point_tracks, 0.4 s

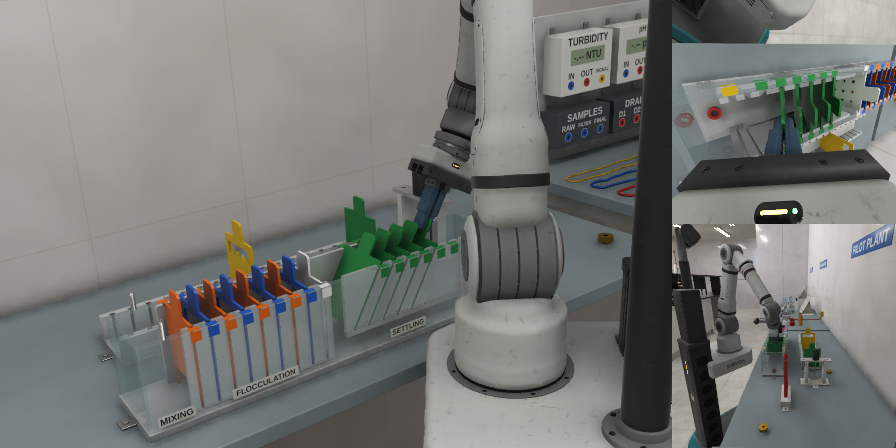R 145 -2 1304, -36 93 5, -76 -26 -60, 3. Base. Camera 1422, -7 -94 -35
0: (448.4, 154.5, 1.297)
1: (426.5, 223.6, 1.311)
2: (417.0, 220.0, 1.297)
base: (0.000, 0.000, 0.000)

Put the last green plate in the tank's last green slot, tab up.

0: (448.7, 153.6, 1.296)
1: (429.4, 223.7, 1.314)
2: (415.3, 218.5, 1.293)
